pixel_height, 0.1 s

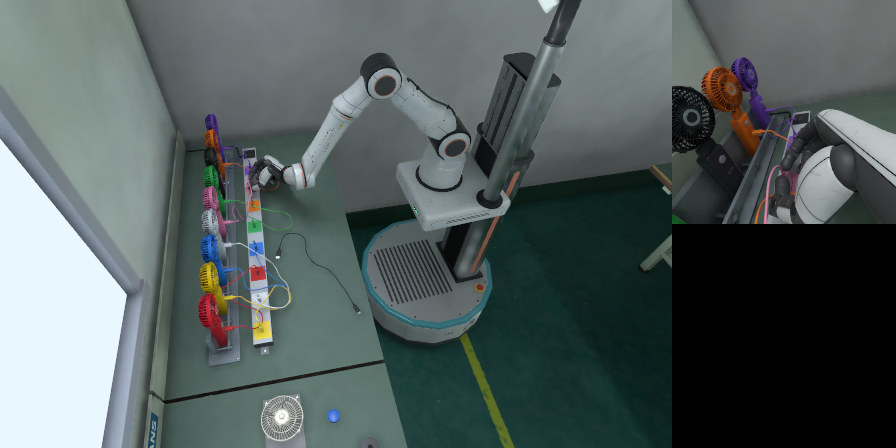R -342 1080 1105, -78 62 -6, -8 0 100, 0, tips 24 50 155, 26 80 158, 9 61 102, -14 57 91, -30 56 82. Base. Camera 1137, -1 77 64, 100 1 0

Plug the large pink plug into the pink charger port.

R248182057500500500501t502515493i503485492m500500495r500500496l501501496 B500500500
